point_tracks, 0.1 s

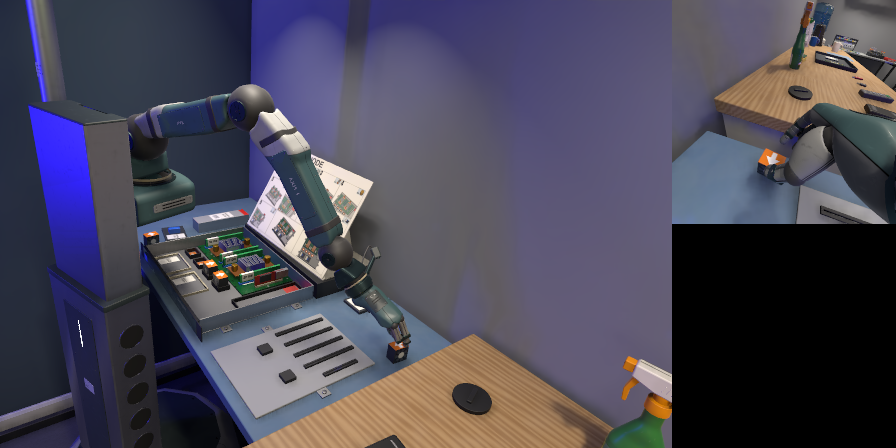R 139 250 1029, 33 73 60, 51 39 -77, 25, tips 15 19 124, 15 74 126, 7 44 74. Base. Camera 1548, 9 -91 -40
0: (381.8, 300.5, 0.958)
1: (390.4, 328.3, 1.046)
2: (402.5, 339.7, 1.012)
3: (0.015, 0.019, 0.124)
4: (0.015, 0.074, 0.126)
5: (0.007, 0.044, 0.074)
base: (0.000, 0.000, 0.000)

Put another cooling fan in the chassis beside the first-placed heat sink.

0: (381.7, 306.9, 0.959)
1: (391.0, 334.2, 1.047)
2: (403.1, 345.8, 1.012)
